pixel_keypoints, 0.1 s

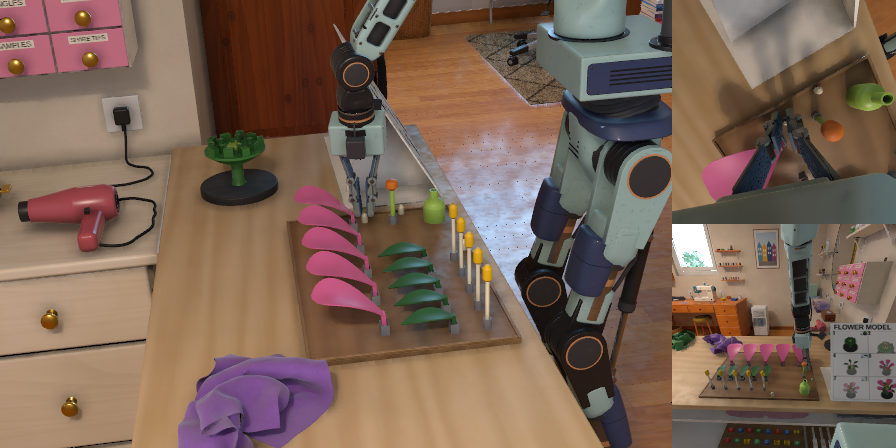R 52 -36 1731, 9 81 57, 99 0 -15, 10. Base. Camera 1527, -7 -90 -42

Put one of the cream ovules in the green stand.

R522378497520463497533462498 B500500500
